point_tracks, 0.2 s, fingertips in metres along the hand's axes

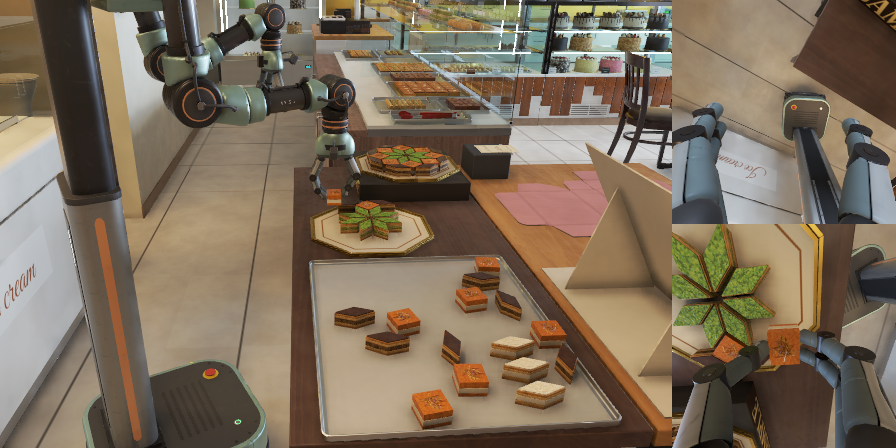R -4 -76 1328, -1 91 41, -100 0 -3, 29, tips 0 -23 144, 12 23 146, -12 23 146. L -183 -356 1642, -1 91 41, 50 36 -79, 126, tips 0 75 145, 12 -74 147, -12 -74 147. Base. Camera 546, 1 -91 -41
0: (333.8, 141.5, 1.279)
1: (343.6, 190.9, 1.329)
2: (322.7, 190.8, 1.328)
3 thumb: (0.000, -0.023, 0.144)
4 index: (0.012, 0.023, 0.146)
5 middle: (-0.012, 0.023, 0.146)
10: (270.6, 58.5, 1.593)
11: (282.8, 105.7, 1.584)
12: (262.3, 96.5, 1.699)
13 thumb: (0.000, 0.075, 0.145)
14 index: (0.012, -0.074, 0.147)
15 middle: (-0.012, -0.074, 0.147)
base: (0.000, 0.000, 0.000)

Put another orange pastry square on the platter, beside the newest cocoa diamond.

0: (333.4, 141.2, 1.281)
1: (340.1, 190.4, 1.332)
2: (325.5, 190.6, 1.330)
3 thumb: (0.000, -0.016, 0.142)
4 index: (0.012, 0.018, 0.144)
5 middle: (-0.012, 0.017, 0.144)
10: (270.6, 58.5, 1.592)
11: (282.8, 105.7, 1.583)
12: (262.3, 96.5, 1.699)
